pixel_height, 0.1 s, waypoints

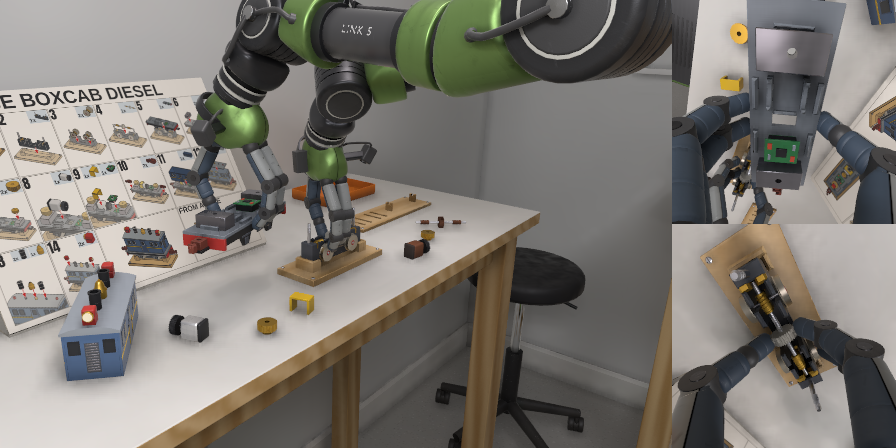R -8 300 862, 7 100 -2, 48 -5 -88, 26, tips 0 -17 145, 12 16 149, -12 36 147. L -119 227 721, 4 100 -1, -93 4 36, 49, tips 0 34 145, 12 -33 146, -12 -33 146. Base. Camera 351, 1 31 95, 100 -2 0

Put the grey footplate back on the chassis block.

R327230055500500500507t500496499i500505500m500505500 L237212125501500500485t500469491i500526492m500526492 B500500500
